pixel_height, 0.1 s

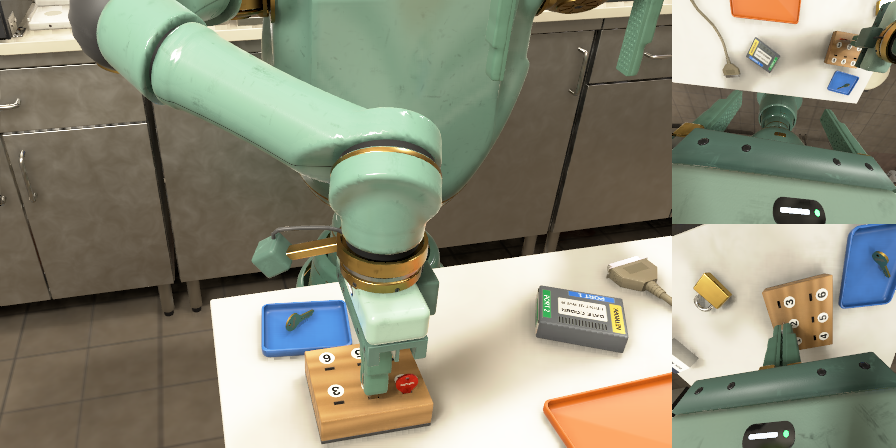R 39 429 396, 0 100 0, -21 0 98, 1. L 199 190 537, 0 100 0, -99 0 -12, 110. Camera 489, 1 56 83, 100 -1 0

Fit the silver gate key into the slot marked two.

R373379054500500500499 L563061299
